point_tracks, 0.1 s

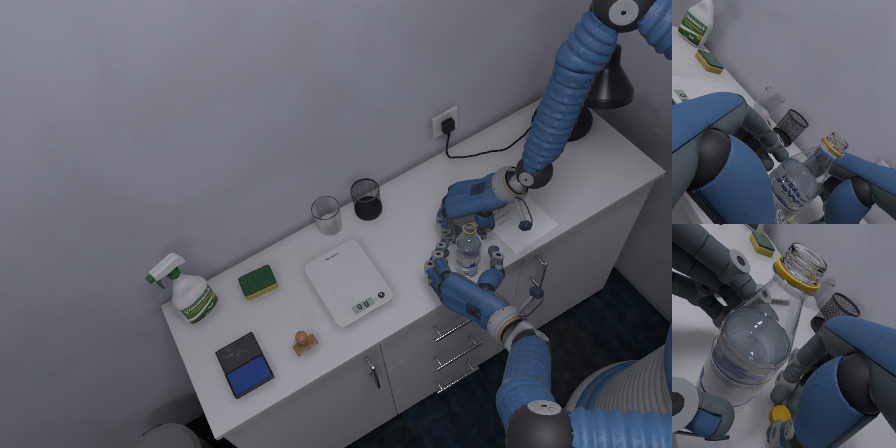R 351 29 1606, 15 54 83, -95 -16 28, 24, tips 26 50 198, 41 99 200, 11 99 200, -19 65 107. L 332 69 1484, 22 -60 77, 97 6 -22, 94, tips 26 -15 198, 37 -135 200, 7 -135 199, -22 -136 194. Camera 1425, -15 -54 -83
0: (466.0, 208.7, 1.506)
1: (473.0, 234.9, 1.600)
2: (456.6, 232.3, 1.612)
3: (0.026, 0.050, 0.198)
4: (0.041, 0.099, 0.200)
5: (0.011, 0.099, 0.200)
6: (-0.019, 0.065, 0.107)
10: (465.2, 283.0, 1.392)
11: (490.9, 252.1, 1.472)
12: (444.4, 248.7, 1.497)
13: (0.026, -0.015, 0.198)
14: (0.037, -0.135, 0.200)
15: (0.007, -0.135, 0.199)
16: (-0.022, -0.136, 0.194)

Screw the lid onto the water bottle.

0: (466.2, 208.9, 1.507)
1: (473.2, 235.0, 1.600)
2: (456.7, 232.4, 1.612)
3: (0.026, 0.048, 0.198)
4: (0.041, 0.095, 0.200)
5: (0.011, 0.101, 0.200)
6: (-0.018, 0.065, 0.106)
10: (465.3, 283.1, 1.392)
11: (491.1, 252.2, 1.471)
12: (444.4, 248.7, 1.497)
13: (0.026, -0.014, 0.198)
15: (0.007, -0.135, 0.200)
